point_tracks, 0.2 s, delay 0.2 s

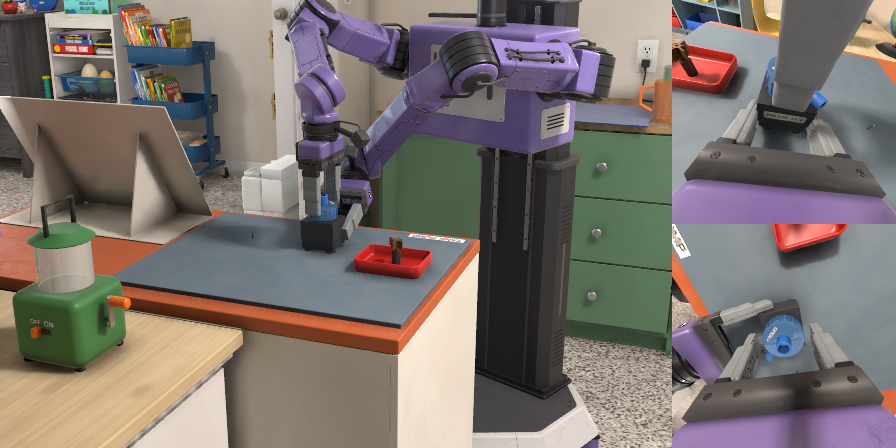R -25 -40 1658, 2 95 31, -43 29 -86, 70. L -15 8 1698, -34 66 -67, -92 -10 37, 66. Base. Camera 568, -2 -95 -31
0: (320.2, 138.4, 1.621)
1: (332.0, 195.4, 1.697)
2: (310.7, 208.4, 1.620)
10: (347.9, 187.2, 1.778)
11: (306.6, 225.2, 1.713)
12: (348.2, 229.8, 1.682)
base: (0.000, 0.000, 0.000)

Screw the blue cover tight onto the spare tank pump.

0: (319.4, 133.0, 1.619)
1: (314.6, 190.4, 1.697)
2: (328.0, 203.1, 1.615)
10: (347.8, 187.2, 1.778)
11: (308.9, 225.4, 1.712)
12: (345.6, 229.4, 1.684)
